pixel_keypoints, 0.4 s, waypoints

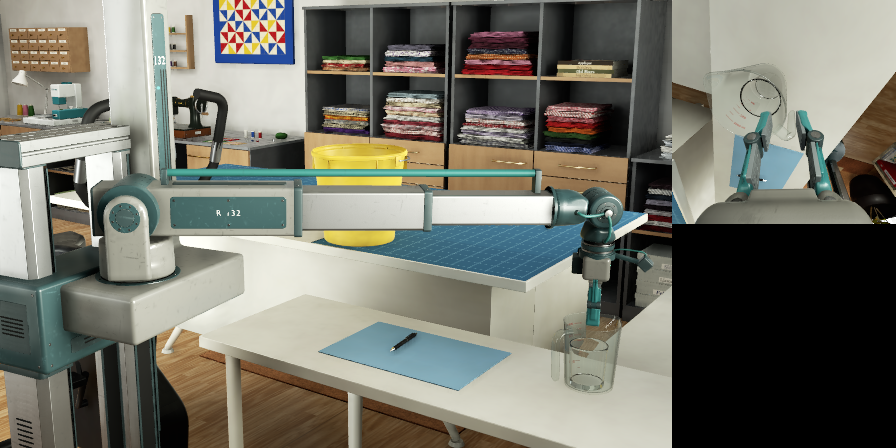R 526 185 1702, 3 95 30, -30 29 -91, 31. Base. Camera 747, -1 -97 -22

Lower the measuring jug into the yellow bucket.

R757588506753662504753676508 B500500500
